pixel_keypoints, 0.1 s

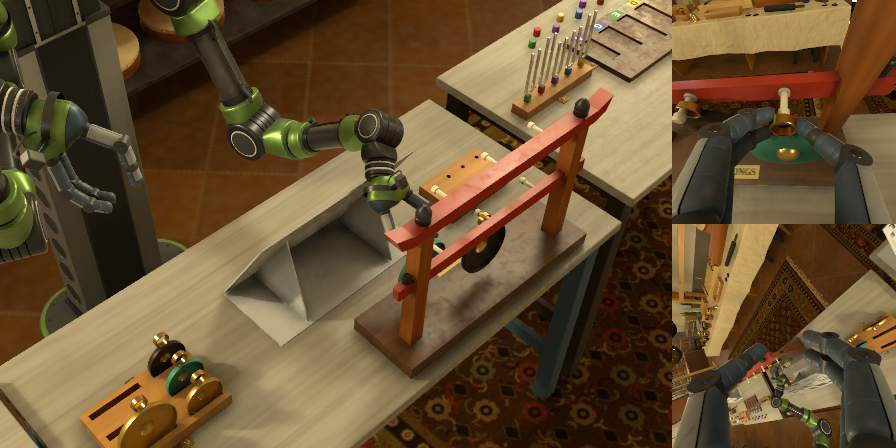R -290 -48 1254, 64 65 41, -77 51 39, 40, tips 0 -28 145, 12 28 147, -12 29 146. L 173 28 1864, 62 78 -3, -75 58 -32, 22, tips 0 20 145, 12 -18 146, -12 -19 146. Base. Camera 1587, 1 -69 -72

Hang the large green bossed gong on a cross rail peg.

R215352500299426499267463501t500500500i500500500m500500500 L553458497587532496597520494t500485495i500512496m500512496 B500500500
